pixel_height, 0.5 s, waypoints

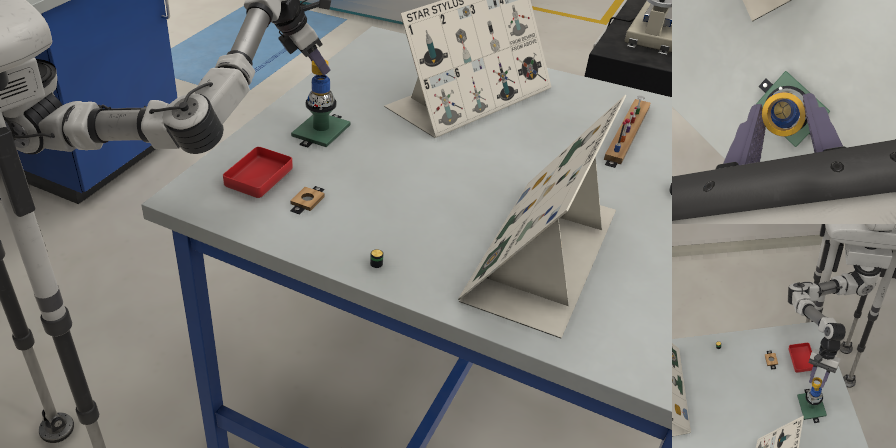R -32 796 1601, 45 87 21, 41 1 -91, 38. Base. Camera 978, 0 62 79, 100 -1 0

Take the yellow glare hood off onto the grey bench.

R316088175500511500462 B500500500
